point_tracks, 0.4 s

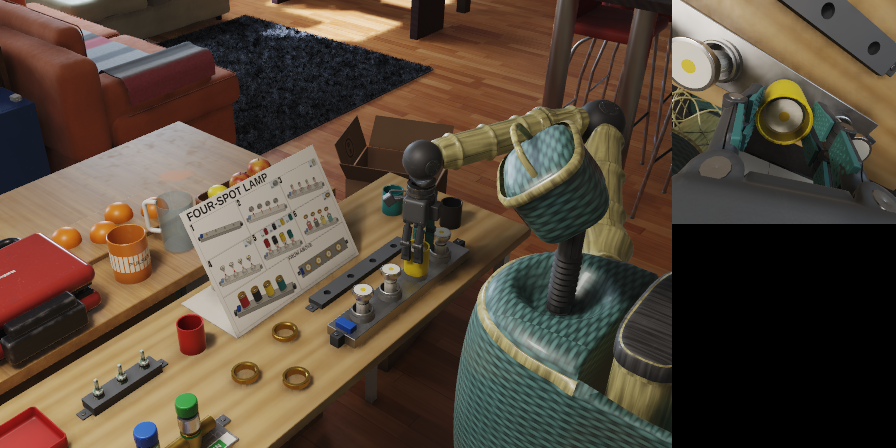R 191 55 1800, 1 84 54, 46 -48 75, 56. Base. Camera 1120, -1 -84 -54
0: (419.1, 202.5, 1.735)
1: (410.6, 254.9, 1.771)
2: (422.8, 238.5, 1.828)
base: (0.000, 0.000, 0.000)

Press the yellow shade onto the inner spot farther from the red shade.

0: (418.9, 207.4, 1.741)
1: (411.3, 258.4, 1.781)
2: (421.9, 244.0, 1.830)
